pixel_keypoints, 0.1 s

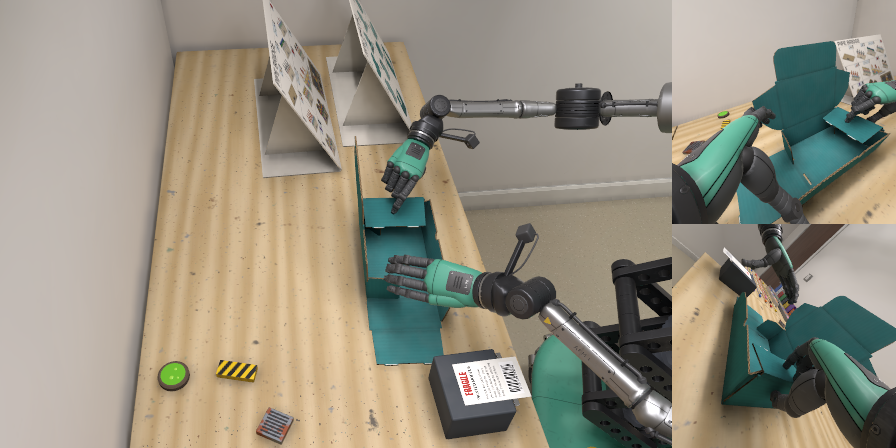R 136 -44 1322, -34 84 42, -27 34 -90, 22, tips 15 24 124, 14 78 125, 7 44 70, -10 41 62, -21 39 57. L 178 96 1115, -12 14 98, 96 28 8, 96, tips 15 36 106, 21 -130 107, 4 -130 108, -13 -130 104, -31 -124 84. Base. Camera 1001, 2 -68 -73

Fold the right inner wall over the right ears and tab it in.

R582400505562469501559476512t500501500i502487499m500500500r500500499l500500500 L614593509625594510565581509t500500500i500500500m500500500r500500500l500500500 B500500500
